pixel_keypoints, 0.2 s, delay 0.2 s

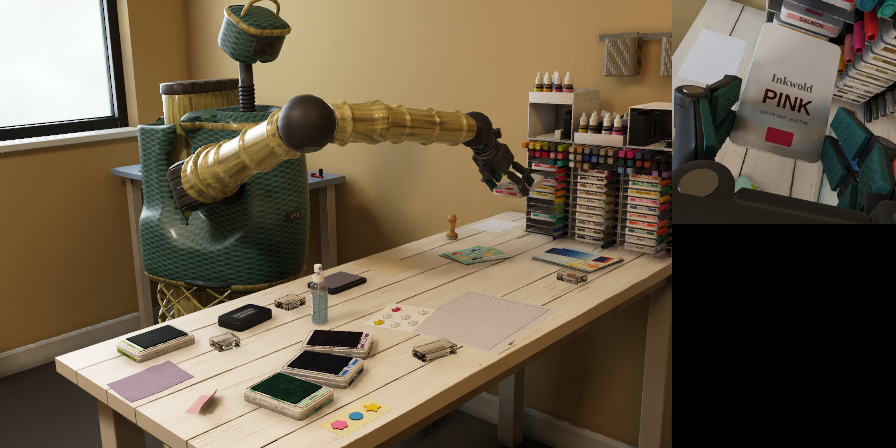R 454 -104 1915, 54 53 66, 70 16 -70, 83. Base. Camera 542, -3 -97 -24

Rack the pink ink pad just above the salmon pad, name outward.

R664395516667431513697437518
